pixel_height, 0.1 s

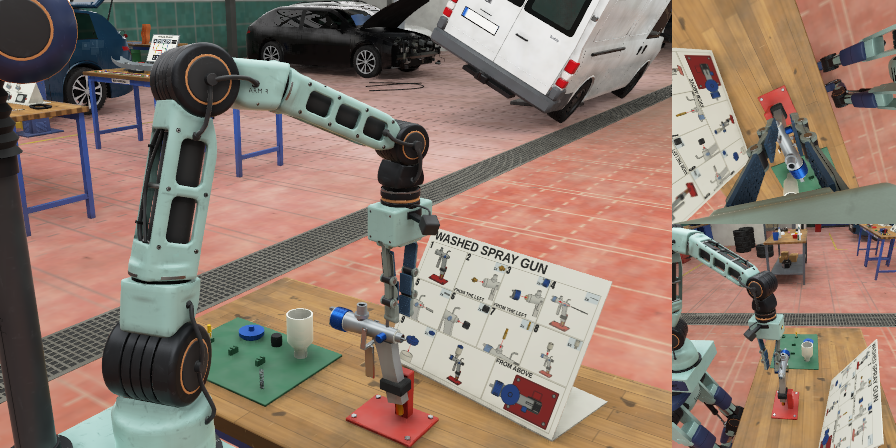R 104 494 1080, 1 100 0, -72 1 -69, 24. Base. Camera 743, 0 31 95, 100 0 0

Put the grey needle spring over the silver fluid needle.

R371294263500522500500
